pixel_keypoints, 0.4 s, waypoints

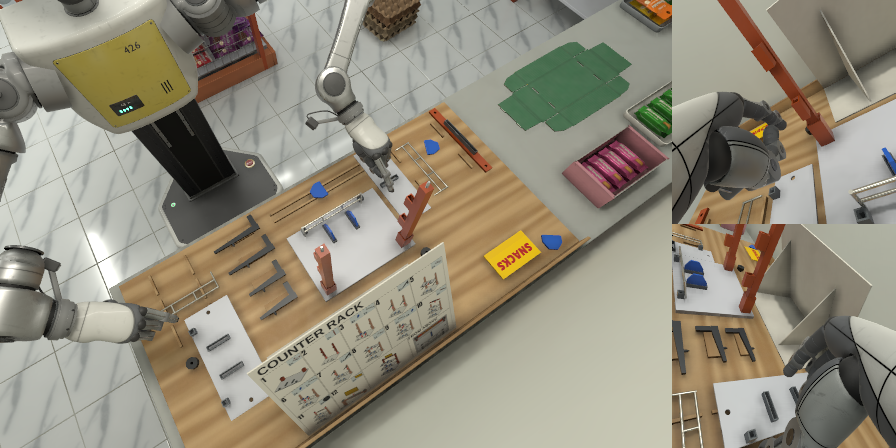R -370 186 726, 13 26 96, 98 10 -16, 47, tips 12 8 133, 16 94 136, 7 47 80, -11 43 71. L 98 -128 906, 22 59 78, -67 -49 56, 0, tips 27 -85 102, 31 -118 131, 6 -44 70, -11 -41 63. Base. Camera 1701, -2 -38 -92

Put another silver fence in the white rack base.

R306636602318624582345615602t500500500i500499500m500500500r500500500 L574357413567405436573411440t500500501i500501500m501500499r500500500 B500500500
